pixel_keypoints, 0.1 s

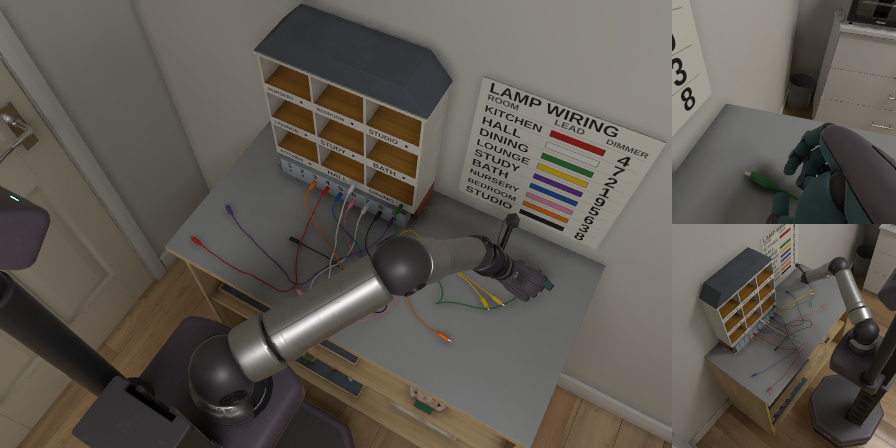R 468 127 1422, 35 11 93, 79 50 -35, 10, tips 17 29 106, 18 65 108, 6 43 74, -10 40 66, -21 39 59. Base. Camera 1327, -5 -52 -85

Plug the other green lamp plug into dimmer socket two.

R695573518693571515701579517t501499500i500500500m500500500r500500500l500500500 B500500500
